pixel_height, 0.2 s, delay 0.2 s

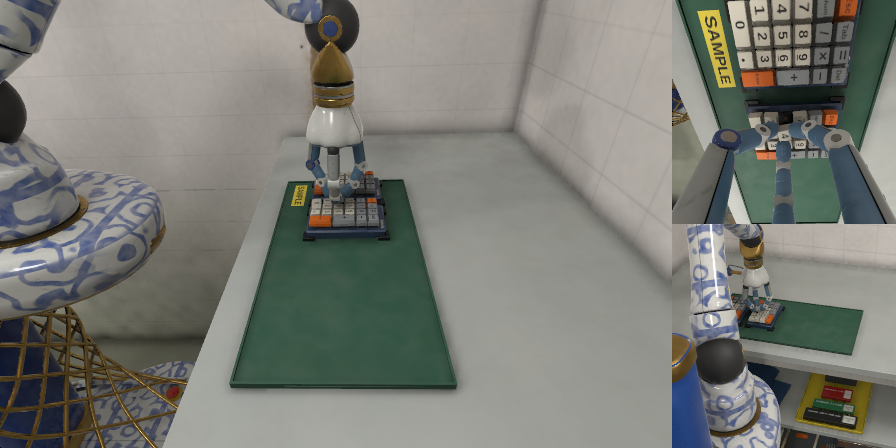R -9 311 586, -1 100 -1, 83 0 -56, 15, tips 0 -16 147, 13 7 146, -13 7 147. Base. Camera 372, -2 54 84, 100 3 0

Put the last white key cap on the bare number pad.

R337188060500525499485t500503499i497498498m503497498
